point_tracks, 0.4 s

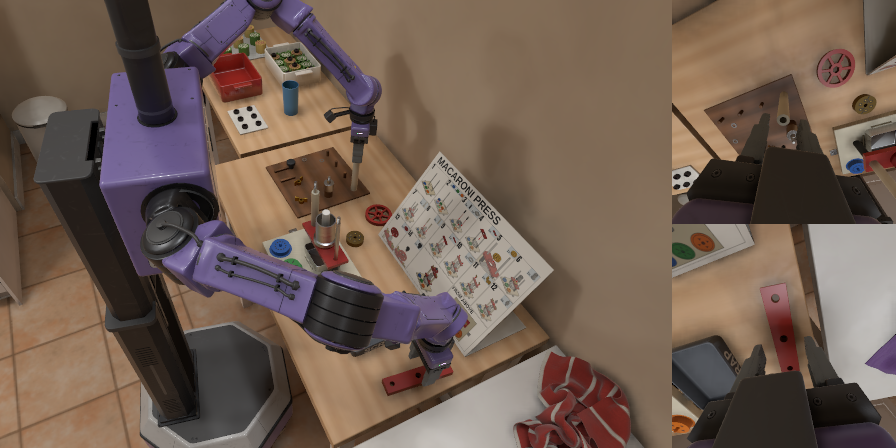R 190 316 1060, -5 67 74, 33 71 -62, 56. L 63 -207 1401, -5 67 74, -8 73 -67, 40. Base. Camera 1825, 5 -67 -74
0: (431.8, 338.9, 0.972)
1: (413.6, 350.7, 1.084)
2: (428.9, 381.7, 1.036)
10: (360.1, 118.0, 1.312)
11: (356.1, 158.9, 1.380)
12: (357.1, 145.8, 1.421)
base: (0.000, 0.000, 0.000)

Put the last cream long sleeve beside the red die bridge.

0: (432.0, 338.8, 0.972)
1: (413.7, 350.6, 1.084)
2: (429.1, 381.5, 1.036)
10: (359.1, 126.7, 1.333)
11: (355.3, 166.5, 1.402)
12: (356.2, 153.3, 1.443)
